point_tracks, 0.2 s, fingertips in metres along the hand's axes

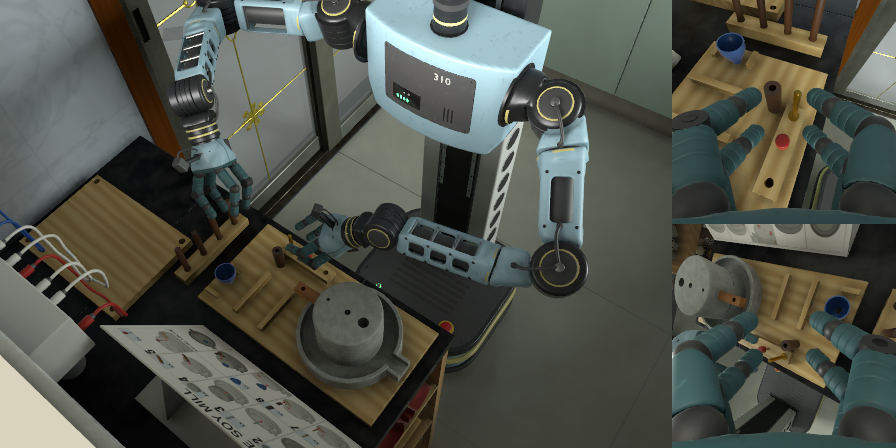R -208 -32 1233, 27 92 28, -82 7 56, 41, tips 19 -28 131, 19 29 132, -19 28 131, -19 -28 131. L -70 36 1311, -73 14 67, 31 -80 51, 35, tips 19 26 131, 19 -26 131, -19 -26 131, -19 25 131. Base. Camera 1996, -8 -56 -83
0: (207.3, 147.0, 1.200)
1: (239.1, 205.0, 1.216)
2: (216.1, 207.6, 1.250)
3 thumb: (0.019, -0.028, 0.131)
4 index: (0.019, 0.029, 0.132)
5 middle: (-0.019, 0.028, 0.131)
6 ring: (-0.019, -0.028, 0.131)
10: (344.2, 233.0, 1.231)
11: (305.3, 229.9, 1.326)
12: (296.3, 251.8, 1.297)
13 thumb: (0.019, 0.026, 0.131)
14 index: (0.019, -0.026, 0.131)
15 middle: (-0.019, -0.026, 0.131)
16 ring: (-0.019, 0.025, 0.131)
base: (0.000, 0.000, 0.000)

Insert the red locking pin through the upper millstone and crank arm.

0: (201.9, 127.0, 1.227)
1: (229.4, 185.4, 1.231)
2: (200.7, 191.0, 1.245)
4 index: (0.019, 0.028, 0.132)
10: (344.3, 233.4, 1.232)
11: (305.5, 230.3, 1.326)
12: (296.4, 252.4, 1.297)
16 ring: (-0.019, 0.026, 0.131)
